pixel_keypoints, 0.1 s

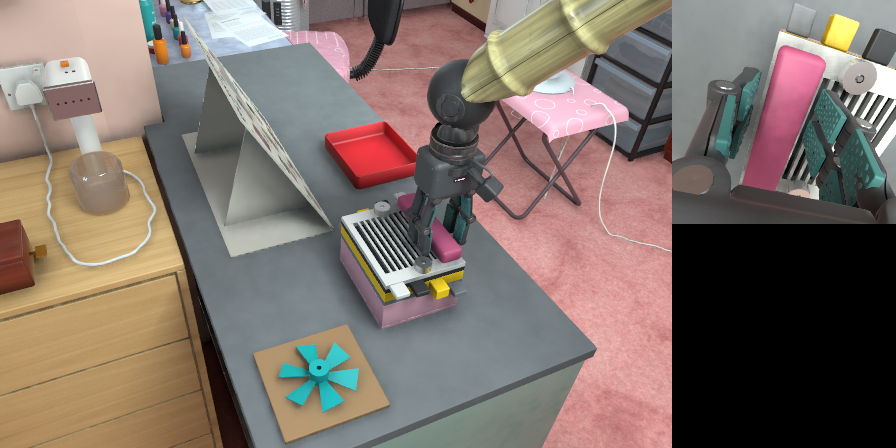R 154 12 884, -2 76 65, -92 24 -30, 49. Base. Camera 705, 2 -76 -65

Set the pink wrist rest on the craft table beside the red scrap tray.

R611413500608507493592514507 B500500500
